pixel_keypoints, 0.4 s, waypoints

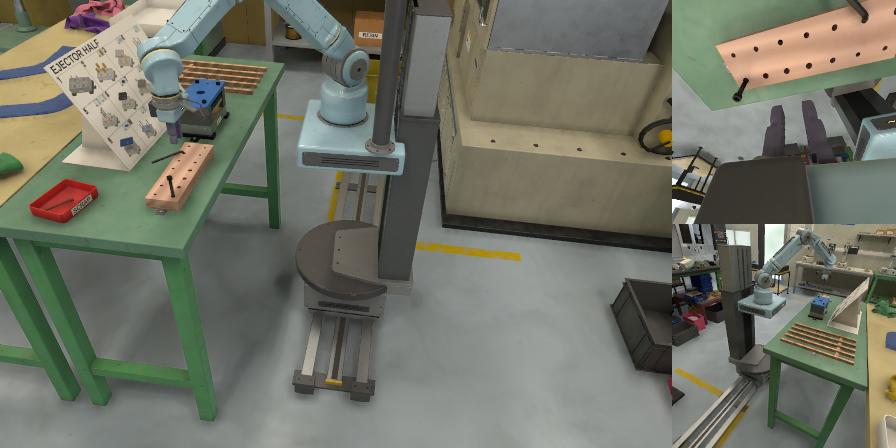R -396 -211 1222, -4 77 63, 14 -62 77, 19. Base. Camera 1597, 4 -77 -63

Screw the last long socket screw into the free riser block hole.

R320335455326411457333398458 B500500500
